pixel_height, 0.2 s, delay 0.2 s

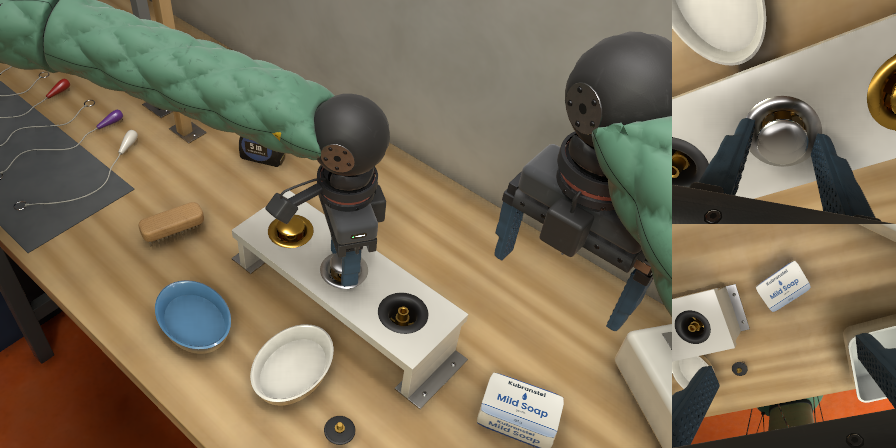R 215 516 423, 0 100 0, 73 0 -69, 110. L 20 704 604, 0 100 0, -23 0 97, 47. Camera 802, 1 72 69, 100 -1 0

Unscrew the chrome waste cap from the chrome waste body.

R559278285 L343260097500604500500
